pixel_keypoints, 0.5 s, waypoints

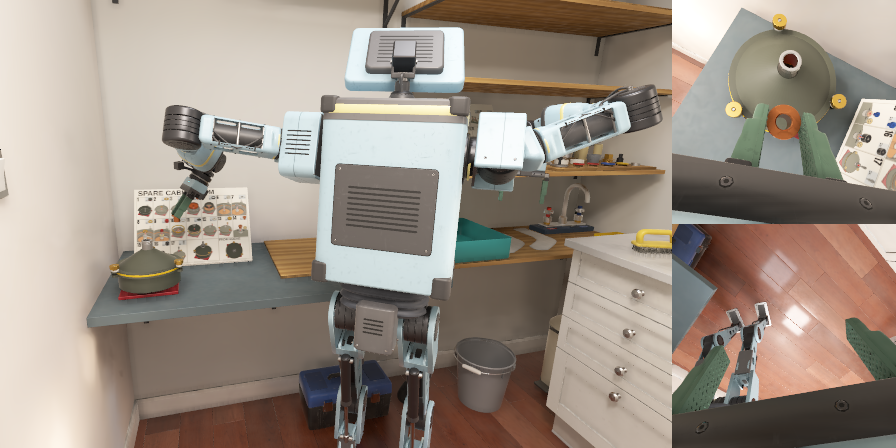R 591 -82 1336, -3 97 25, 95 10 -30, 110. L -513 -35 1350, -51 85 -12, -54 -21 81, 30. Base. Camera 1359, 3 -97 -25

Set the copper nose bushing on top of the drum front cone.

R688404500 L334453473312498469313503476 B500500500
